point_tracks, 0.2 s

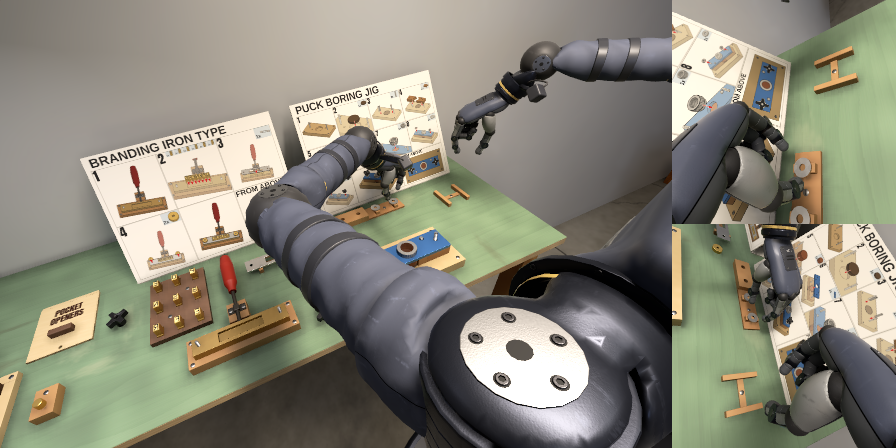R 328 -186 800, 8 74 67, -97 -9 22, 20, tips 15 23 124, 15 72 125, 6 43 74, -10 40 66, -21 39 60. L 152 -89 861, 13 70 70, -63 60 -49, 20, tips 15 -22 124, 15 -71 125, 7 -43 74, -10 -40 66, -21 -39 60. Base. Camera 1454, -9 -74 -67
0: (477.6, 99.8, 0.720)
1: (475.9, 148.3, 0.795)
2: (458.9, 147.7, 0.804)
3: (0.015, 0.023, 0.124)
4: (0.015, 0.072, 0.125)
5: (0.006, 0.043, 0.074)
6: (-0.010, 0.040, 0.066)
7: (-0.021, 0.039, 0.060)
10: (391.9, 150.9, 0.777)
11: (387.9, 193.7, 0.851)
12: (396.1, 185.6, 0.871)
13: (0.015, -0.022, 0.124)
14: (0.015, -0.071, 0.125)
15: (0.007, -0.043, 0.074)
16: (-0.010, -0.040, 0.066)
17: (-0.021, -0.039, 0.060)
base: (0.000, 0.000, 0.000)

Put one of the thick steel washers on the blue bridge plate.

0: (477.7, 99.8, 0.720)
1: (476.0, 148.4, 0.795)
2: (459.0, 147.7, 0.804)
3: (0.014, 0.023, 0.124)
6: (-0.010, 0.040, 0.067)
7: (-0.020, 0.039, 0.060)
10: (391.9, 151.2, 0.778)
11: (387.9, 193.9, 0.852)
12: (396.1, 185.8, 0.872)
14: (0.015, -0.072, 0.125)
15: (0.006, -0.043, 0.074)
16: (-0.010, -0.040, 0.067)
